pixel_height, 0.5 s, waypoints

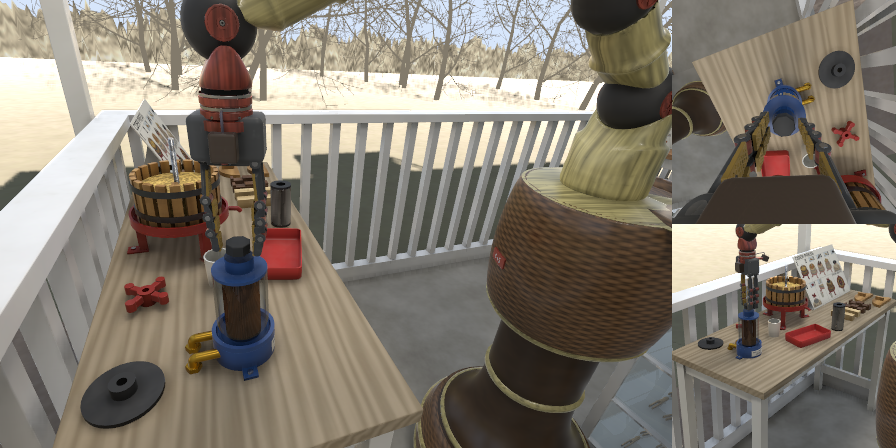R -130 268 465, 1 100 0, -100 1 -9, 47. Camera 492, 3 45 89, 100 -6 0

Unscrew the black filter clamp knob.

R237236224501627500500
